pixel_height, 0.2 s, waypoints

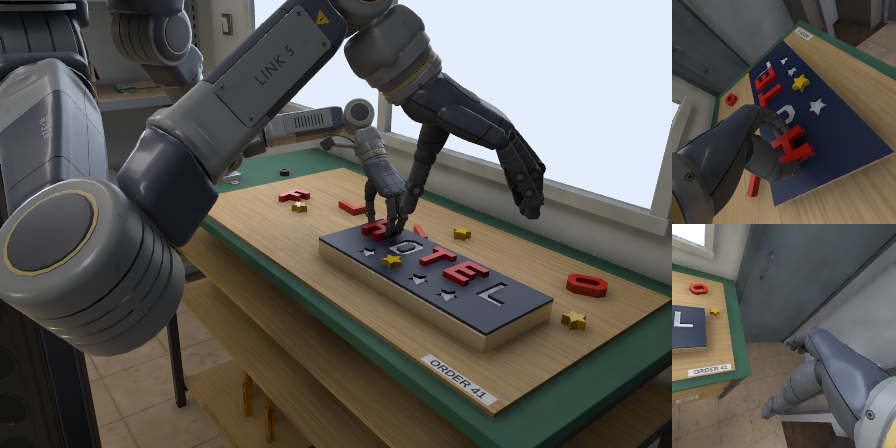R 136 200 541, 7 99 7, 100 -7 -4, 96, tips 15 -12 123, 21 106 124, 4 106 125, -13 107 122, -28 104 102. L 104 462 1096, -1 100 -1, -60 0 80, 45, tips 16 -17 124, 24 -76 126, 6 -76 125, -10 -43 56, -22 -42 51. Base. Camera 533, 1 39 92, 100 -1 0

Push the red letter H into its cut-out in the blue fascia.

R465200333500500500500 L380225069500500500485t502480496i499510499m500509498r500500500l501501501
